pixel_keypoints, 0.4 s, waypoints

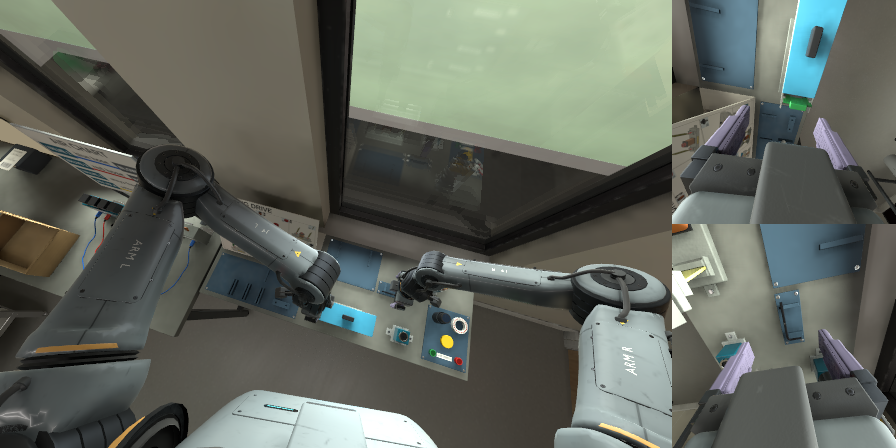R 223 244 808, 0 36 93, 29 -89 35, 94. L -51 228 679, 0 36 93, -29 89 -35, 93. Base. Head 8 69. Camera 967, 0 -36 -93

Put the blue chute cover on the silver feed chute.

R570595500557623500563576500 L479607502476639502488583502 B500500500
